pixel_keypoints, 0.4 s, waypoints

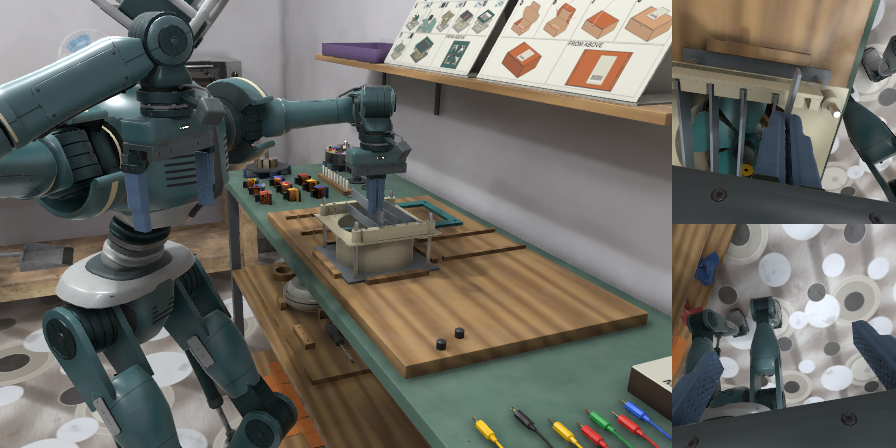R -207 -20 770, -1 94 33, -45 29 -84, 110. L 78 -33 1194, 0 95 32, -96 10 -28, 2. Base. Camera 1333, 1 -95 -33

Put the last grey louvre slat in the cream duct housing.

R332336500 L527391516523478516530477515 B500500500
